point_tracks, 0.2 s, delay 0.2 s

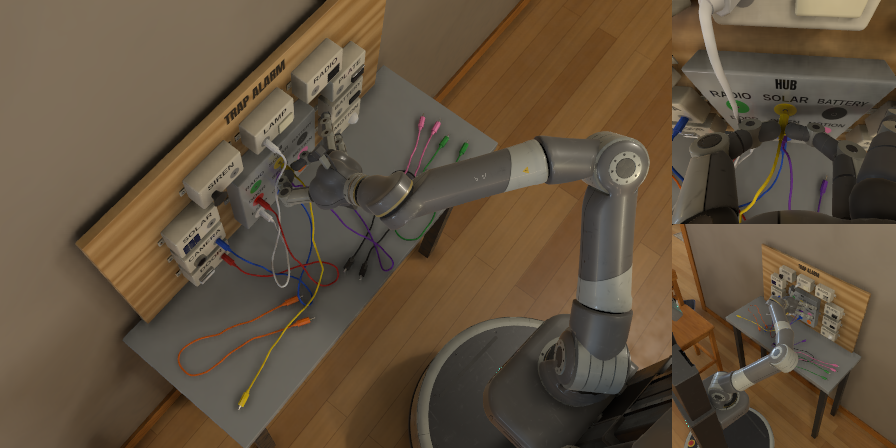R -91 -110 1417, -71 -25 66, 58 -73 36, 5, tips 0 -16 160, 30 126 155, 0 12 161, -30 126 155. Base. Camera 1490, 3 -38 -92
0: (332.0, 180.9, 1.338)
1: (286.2, 172.7, 1.412)
2: (293.6, 164.1, 1.421)
3: (0.000, -0.016, 0.160)
4: (0.030, 0.126, 0.155)
5: (0.000, 0.012, 0.161)
6: (-0.030, 0.126, 0.155)
base: (0.000, 0.000, 0.000)

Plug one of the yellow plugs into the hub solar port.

0: (328.8, 178.6, 1.340)
1: (284.0, 169.7, 1.415)
2: (290.0, 162.8, 1.422)
3: (0.000, 0.005, 0.146)
5: (0.000, -0.018, 0.139)
